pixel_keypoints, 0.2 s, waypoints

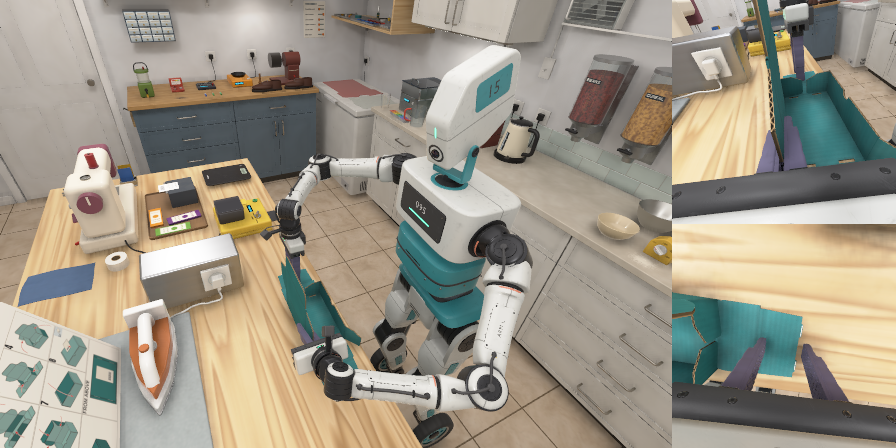R -147 172 1204, -1 84 55, -40 -51 76, 56. L -93 291 970, -39 -16 91, 91 -20 35, 2. Base. Camera 874, 4 -80 -59

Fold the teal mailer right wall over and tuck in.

R456534496461585496455565496 L480686501469653499464655502
